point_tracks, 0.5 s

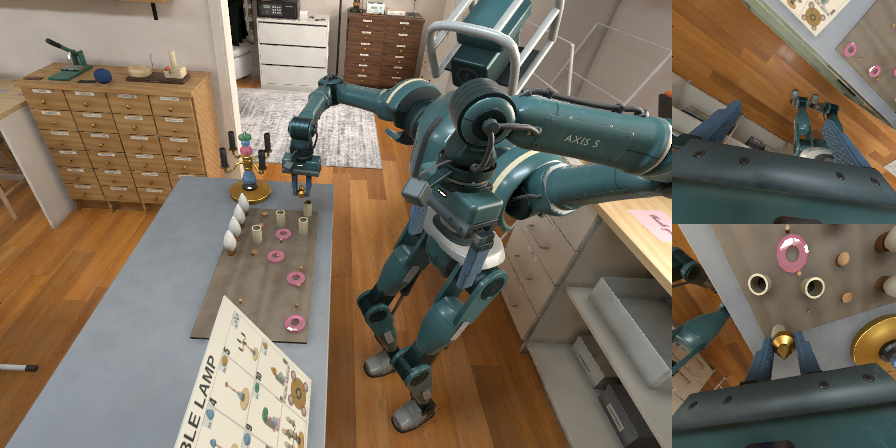R -107 -101 1176, -6 79 61, -99 -12 7, 29. L 150 39 548, -6 78 62, -40 -58 71, 110. Base. Camera 763, 5 -78 -62
0: (300.8, 156.3, 1.103)
1: (308.4, 191.7, 1.175)
2: (293.0, 189.9, 1.178)
10: (459.5, 179.6, 0.474)
11: (413.6, 223.9, 0.594)
12: (467.0, 281.1, 0.503)
base: (0.000, 0.000, 0.000)

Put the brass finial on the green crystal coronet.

0: (282.7, 120.2, 1.112)
1: (286.9, 156.4, 1.187)
2: (280.5, 156.7, 1.184)
10: (459.4, 179.4, 0.474)
11: (413.6, 223.8, 0.594)
12: (467.0, 280.9, 0.503)
